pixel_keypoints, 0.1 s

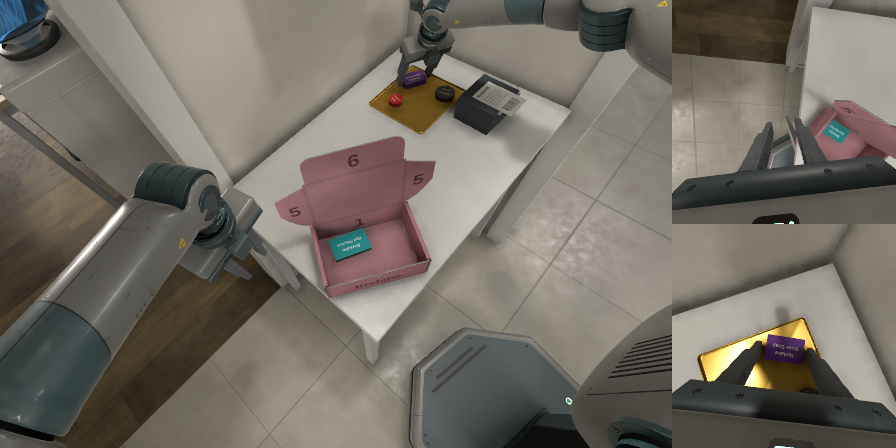R 238 -449 1024, -1 14 99, 95 -31 6, 82. L -154 68 616, 8 38 92, 49 -82 30, 40. Base. Camera 1539, -10 -47 -88

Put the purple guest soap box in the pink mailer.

R587243502562286502591274502 L391521499 B500500500
